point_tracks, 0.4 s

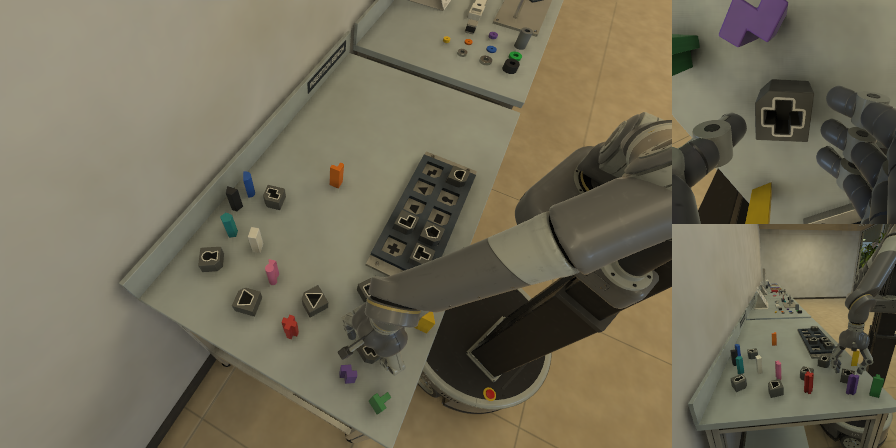R 86 271 846, -3 53 85, -53 -73 43, 65, tips 0 -45 176, 30 43 178, 0 43 178, -30 43 178. Base. Camera 927, 3 -52 -85
0: (380.3, 327.2, 0.744)
1: (384.0, 358.9, 0.828)
2: (362.5, 326.6, 0.864)
3: (0.000, -0.045, 0.176)
4: (0.030, 0.043, 0.178)
5: (0.000, 0.043, 0.178)
6: (-0.030, 0.043, 0.178)
base: (0.000, 0.000, 0.000)

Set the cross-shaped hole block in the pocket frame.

0: (378.6, 331.0, 0.764)
1: (382.4, 361.7, 0.847)
2: (361.5, 329.9, 0.884)
6: (-0.030, 0.044, 0.178)
